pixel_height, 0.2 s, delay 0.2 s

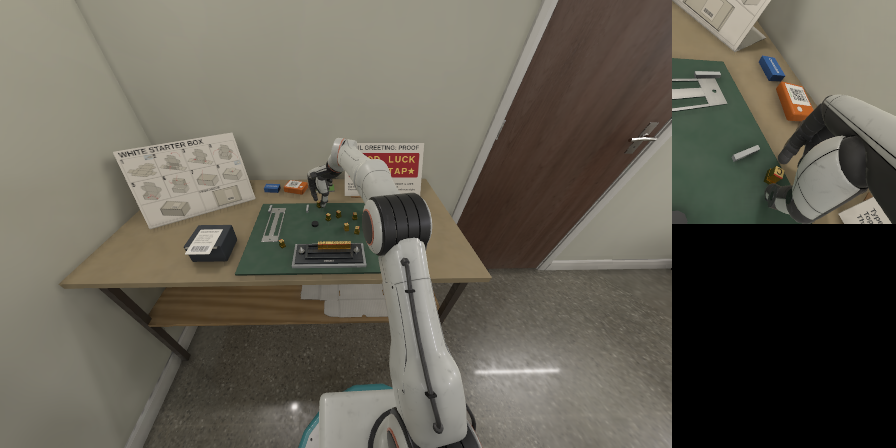R -72 543 806, -2 100 2, -58 -3 81, 17, tips 21 39 177, 22 94 178, 9 61 105, -14 57 93, -30 56 84. Base. Head -3 40. Camera 590, 0 64 77, 100 0 0

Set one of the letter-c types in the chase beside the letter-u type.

R318200044500500500496t501506500i499496500m500500499r500500500l500500500 B500500500
